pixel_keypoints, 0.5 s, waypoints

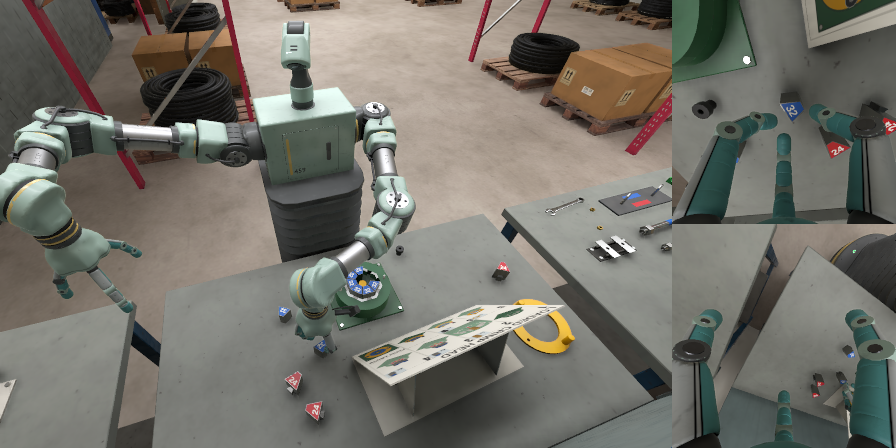R -480 125 638, 0 68 73, 95 -22 20, 142, tips 0 -82 147, 71 41 147, -71 41 147. L -46 288 777, 0 68 73, 59 59 -55, 34, tips 0 41 147, 15 -9 147, -15 -9 146. Base. Camera 1702, 0 -69 -73

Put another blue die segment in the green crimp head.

R239532500232601500316572500 L480647546488691538476663542i500500501m500500501 B500500500
